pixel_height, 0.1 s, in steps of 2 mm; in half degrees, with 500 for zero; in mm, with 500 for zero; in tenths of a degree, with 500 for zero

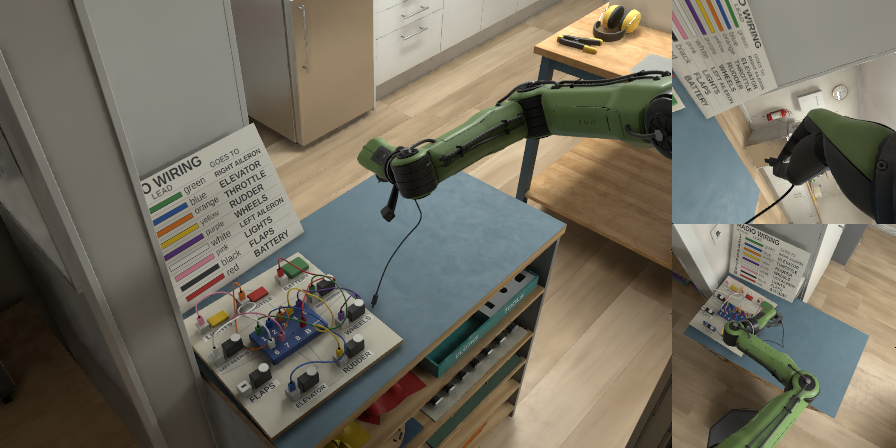R 65 767 1036, 23 75 62, -73 -29 62, 0, tips 17 38 124, 16 56 125, 6 45 63, -10 44 56. Base. Camera 1941, -3 66 75, 100 4 0

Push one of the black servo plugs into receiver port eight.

R391174575499517493500t500509497i501492497m500500500r500500500 B500500500
